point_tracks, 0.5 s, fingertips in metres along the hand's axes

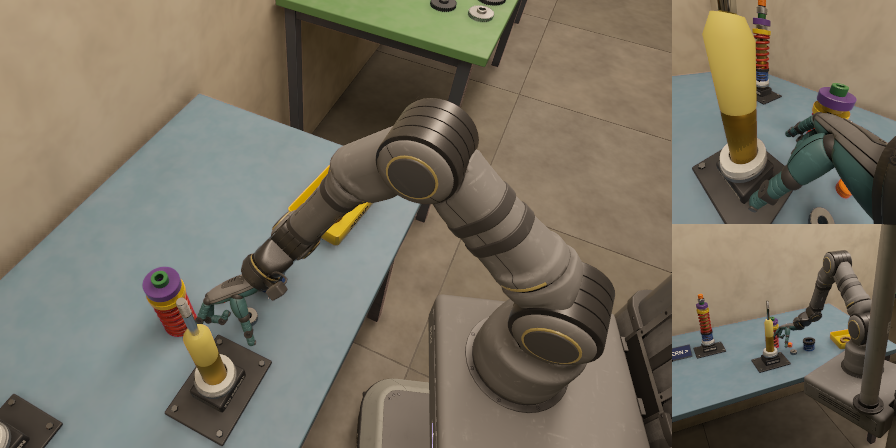R -190 186 803, -11 96 27, -99 -13 5, 60, tips 13 -10 103, 13 88 104, 6 36 61. Base. Camera 852, 4 -60 -80
0: (224.8, 267.9, 0.771)
1: (244.6, 338.4, 0.801)
2: (197.8, 331.5, 0.806)
3 thumb: (0.013, -0.010, 0.103)
4 index: (0.013, 0.088, 0.104)
5 middle: (0.006, 0.036, 0.061)
base: (0.000, 0.000, 0.000)

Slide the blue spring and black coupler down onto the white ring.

0: (276.1, 210.5, 0.851)
1: (279.7, 279.9, 0.871)
2: (240.2, 265.0, 0.885)
4 index: (0.013, 0.089, 0.104)
5 middle: (0.006, 0.037, 0.062)
